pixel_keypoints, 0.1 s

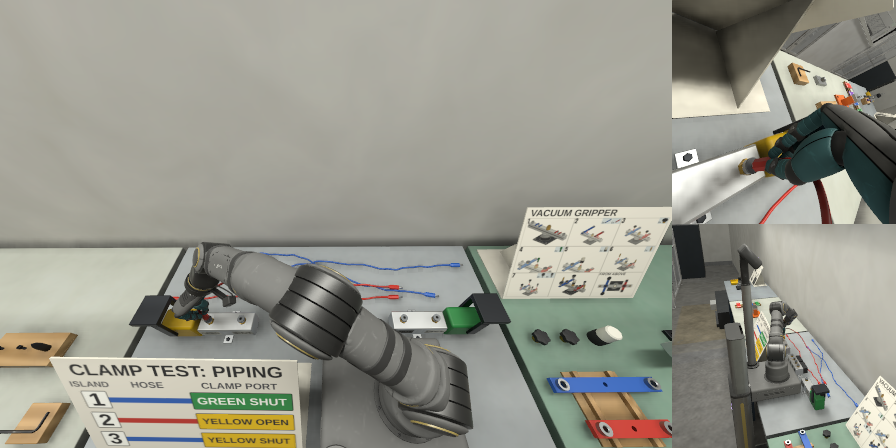R -351 232 580, -6 59 81, -86 39 -34, 1, tips 13 31 104, 18 43 105, 3 46 106. Base. Camera 700, 0 -66 -75

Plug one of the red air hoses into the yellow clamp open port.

R342611505368631502362634506t502518493i499491496m501492497 B500500500
